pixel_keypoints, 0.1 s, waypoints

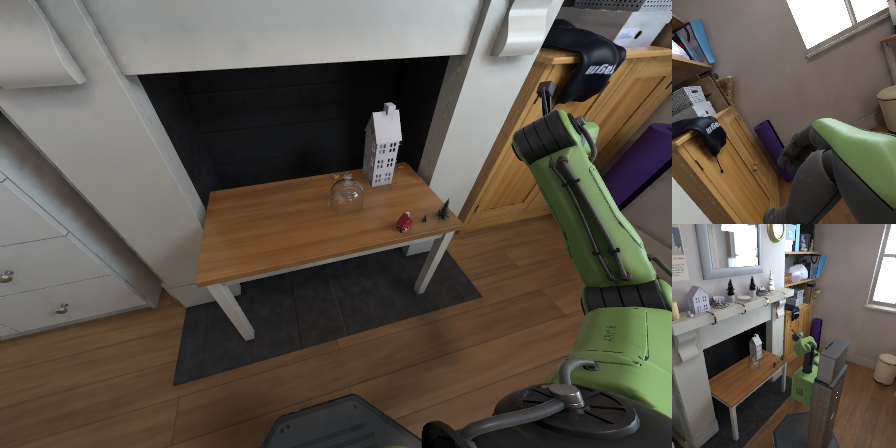R 488 -200 546, 23 -28 93, 97 8 -22, 50, tips 15 14 124, 24 79 126, 6 79 125, -10 40 66. Base. Head -14 45. Camera 563, 0 -71 -70

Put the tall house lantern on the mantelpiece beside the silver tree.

R750362501691369502730369501t500500500i500499500m500500500r500500500 B577505580 E500499
